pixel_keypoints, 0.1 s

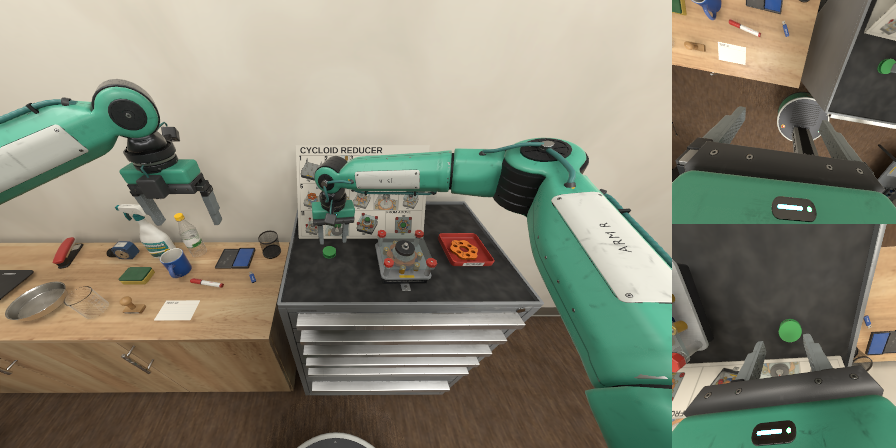R -9 43 666, -1 77 64, -99 7 -10, 56. L -310 -12 468, 0 77 64, 100 -1 1, 110. Base. Camera 530, 0 -76 -65

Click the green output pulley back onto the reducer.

R492480521505524523480530515 L323410499383490500321490499 B500500500
